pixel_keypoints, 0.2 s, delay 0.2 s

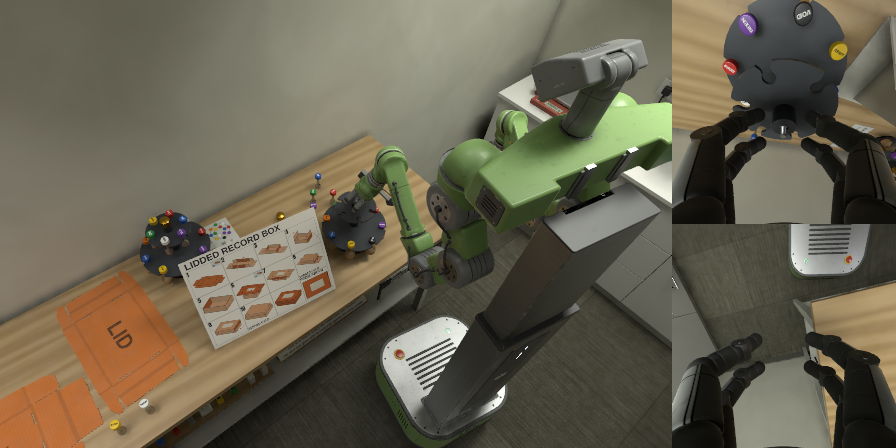R 547 -163 1645, -4 61 79, -90 33 -30, 46, tips 18 -31 146, 18 31 147, -18 31 147, -18 -31 147. L 67 -78 1466, -33 35 88, -64 60 -48, 42, tips 18 29 146, 18 -29 146, -18 -28 146, -18 28 146. Base. Camera 1324, 4 -61 -79

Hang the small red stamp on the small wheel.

R660394500658426501641436499t500500500i500500500m500500500r500500500 L533429489512464488526445492t500500500i500500500m500500500r500500500 B500500500
